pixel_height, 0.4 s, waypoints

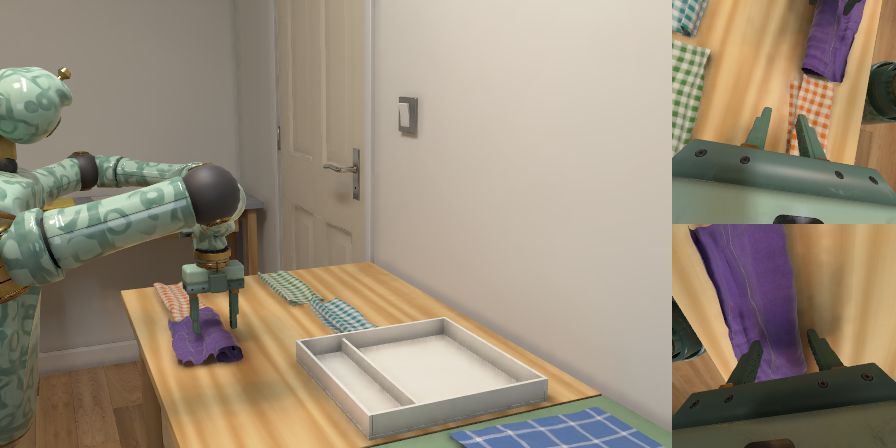R -241 484 1318, -1 100 0, 92 1 40, 63. L -291 430 1564, 19 87 -46, -92 -1 -40, 35. Base. Camera 521, 0 21 98, 100 1 0

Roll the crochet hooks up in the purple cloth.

R214333016 L209263091500500500500 B500500500
